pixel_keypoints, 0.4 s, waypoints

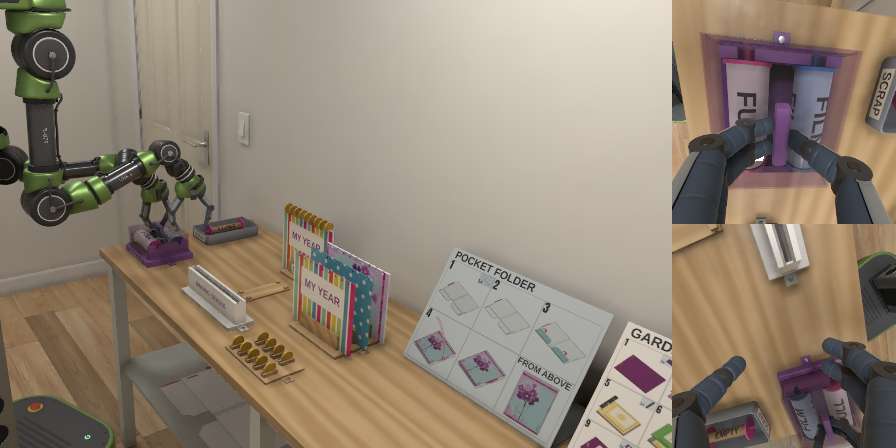R -439 -1 1858, -5 94 34, -91 10 -41, 75, tips 0 -47 145, 12 45 147, -12 45 147. L -583 2 2018, 0 91 41, 79 -25 56, 8, tips 0 9 144, 12 -15 145, -12 -15 145. Base. Camera 825, 5 -94 -34

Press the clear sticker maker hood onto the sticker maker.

R355441501373496502339500500t500500500i500500500m500500500 L319450500325500499319502501t500478489i500516495m500516495 B500500500
